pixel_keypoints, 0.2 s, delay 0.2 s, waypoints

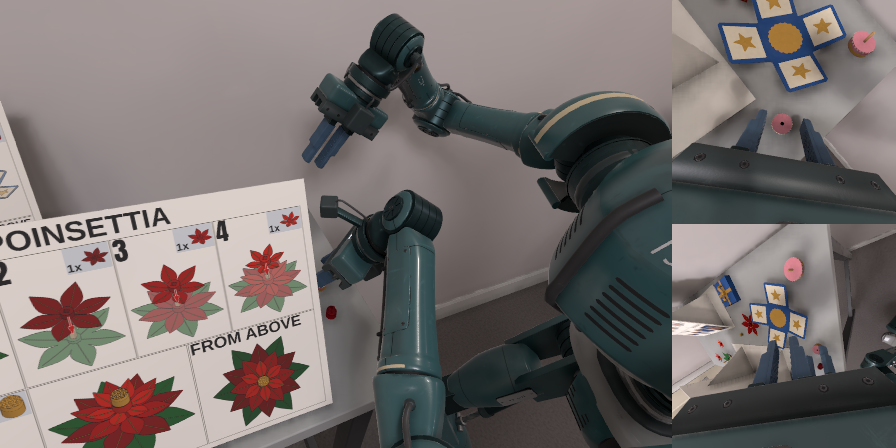R -33 -110 667, -58 72 39, 74 26 62, 16. L -24 79 676, -59 41 70, 45 -55 70, 47. Base. Camera 539, 10 -75 -65

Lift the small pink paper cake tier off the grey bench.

R523307500 L529541520492562514474597521 B500500500
